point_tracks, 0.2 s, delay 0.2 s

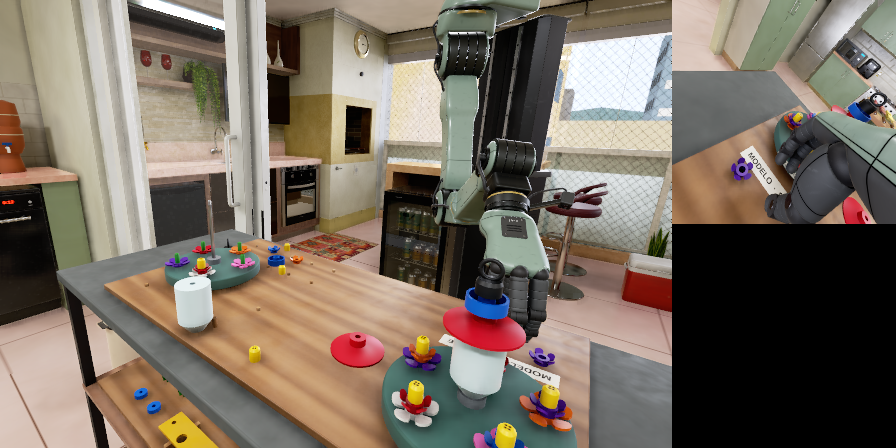R 271 146 516, -3 96 27, -28 25 -93, 41, tips 20 27 149, 31 86 150, 8 86 150, -13 48 79. Base. Camera 345, 3 -96 -26
0: (525.3, 244.2, 0.484)
1: (507.0, 308.4, 0.544)
2: (515.3, 328.5, 0.488)
3: (0.020, 0.027, 0.149)
4: (0.031, 0.086, 0.150)
5: (0.008, 0.086, 0.150)
6: (-0.013, 0.048, 0.079)
base: (0.000, 0.000, 0.000)

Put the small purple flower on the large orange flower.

0: (560.4, 258.3, 0.472)
1: (537.9, 322.3, 0.532)
2: (551.4, 344.9, 0.475)
3: (0.020, 0.026, 0.149)
